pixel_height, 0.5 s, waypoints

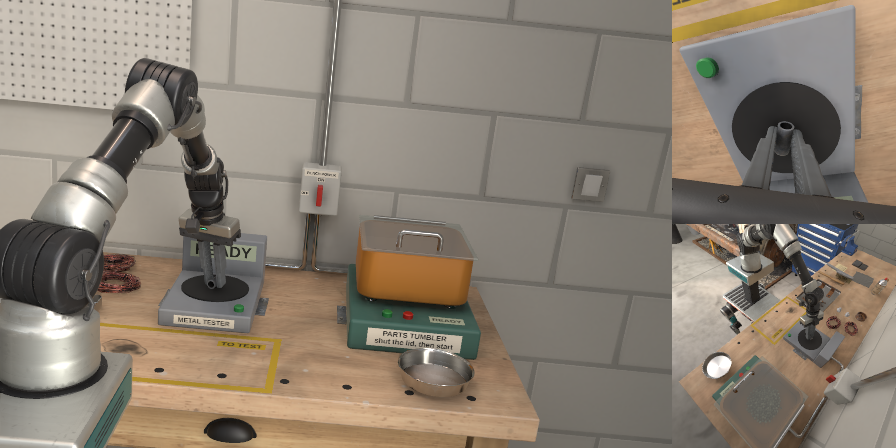R -219 629 1544, 9 97 24, -94 0 35, 20. Camera 695, 3 29 96, 100 -10 0

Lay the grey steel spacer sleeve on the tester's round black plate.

R214280062500500500528
